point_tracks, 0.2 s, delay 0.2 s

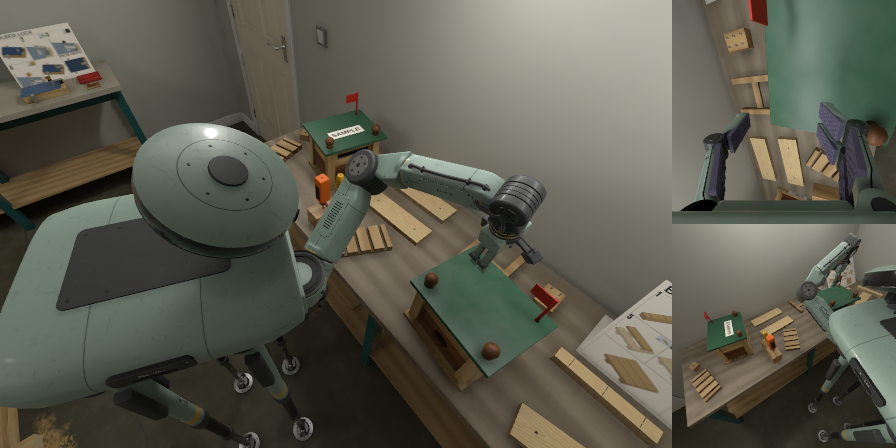R 383 71 753, 27 45 85, -83 56 -3, 80. Base. Camera 957, 0 -65 -76
0: (502.6, 230.9, 0.652)
1: (510.2, 240.7, 0.755)
2: (476.5, 263.9, 0.752)
base: (0.000, 0.000, 0.000)

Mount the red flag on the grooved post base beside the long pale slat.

done
